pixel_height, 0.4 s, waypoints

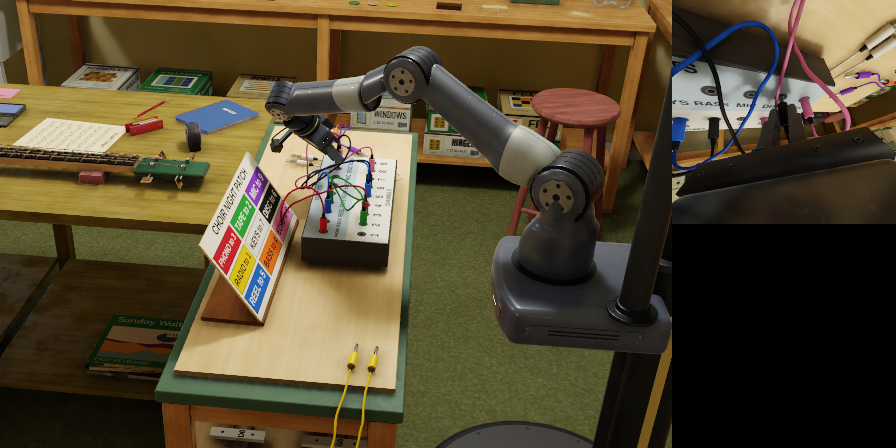R 21 887 1881, 53 77 37, -56 -1 83, 14. Base. Camera 998, 1 49 87, 100 -2 0

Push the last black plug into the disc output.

R335165085499500500487 B500500500
